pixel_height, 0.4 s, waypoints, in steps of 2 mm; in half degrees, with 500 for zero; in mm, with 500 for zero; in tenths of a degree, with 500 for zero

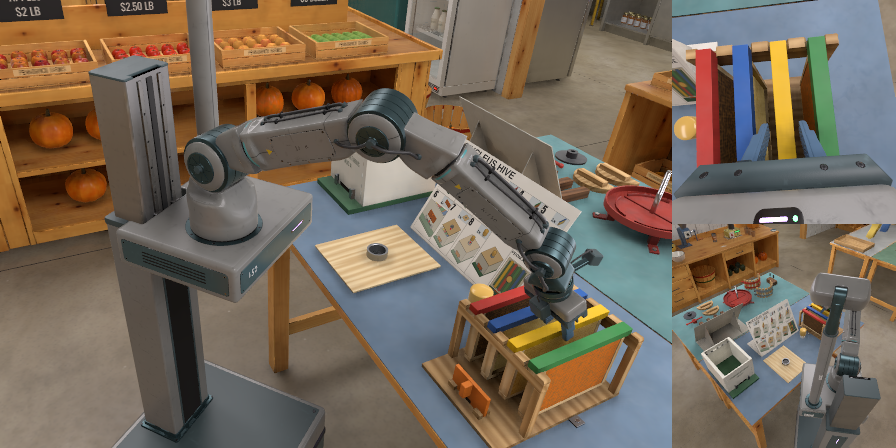R 473 737 814, 38 90 20, 46 1 -89, 42. Base. Camera 1668, 3 54 84, 100 -5 0

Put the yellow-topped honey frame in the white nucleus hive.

R557323468500500500458 B500500500
